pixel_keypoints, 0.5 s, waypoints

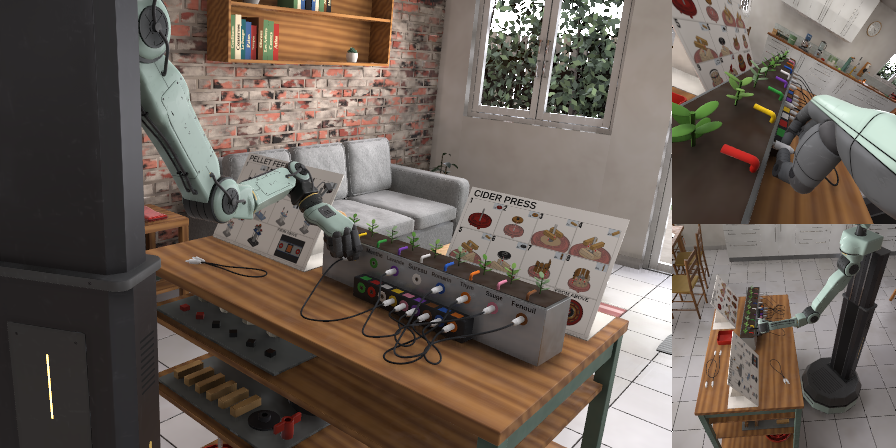R 29 97 1598, 22 94 26, 63 7 -77, 0, tips 23 41 128, 25 67 131, 8 54 76, -14 51 67. Base. Camera 1468, 5 -96 -28

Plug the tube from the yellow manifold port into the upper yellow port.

R504486510511550510517553505t503518491i504483489m500500500r500500500 B500500500
